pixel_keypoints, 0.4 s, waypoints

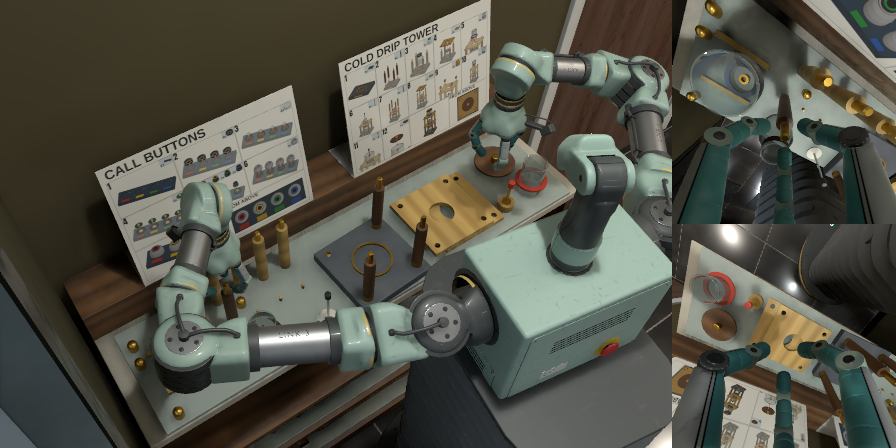R 337 -146 1504, 0 61 79, -85 42 -33, 36, tips 0 -26 146, 23 13 146, -23 13 147. L -219 115 1383, 0 61 79, -13 -78 61, 36, tips 0 26 146, 22 -13 146, -23 -13 147. Base. Camera 1345, 0 -61 -79

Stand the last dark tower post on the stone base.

R667334500665389499647403501t500500500i500500500m500500500 L382552525390587522391619525t500500500i500500500m500500500 B500500500
